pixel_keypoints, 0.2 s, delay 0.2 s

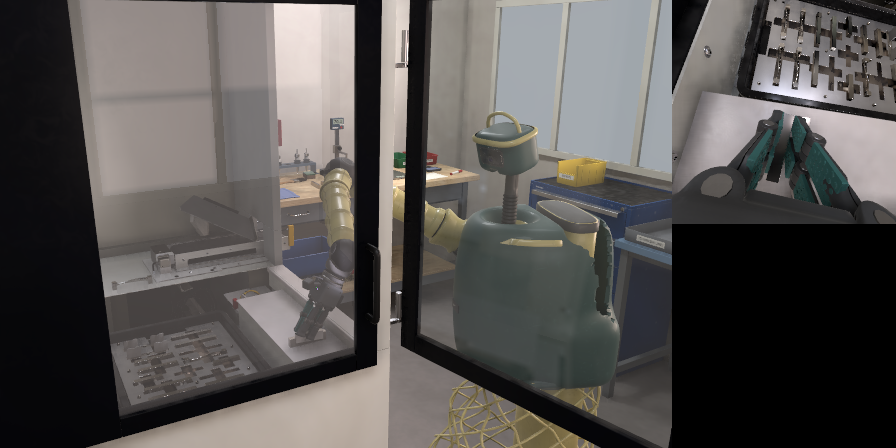R -81 287 1659, -46 89 9, -35 -27 90, 14. Base. Camera 961, -1 -96 -29

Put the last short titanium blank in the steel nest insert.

R458603484439663486437659479 B500500500
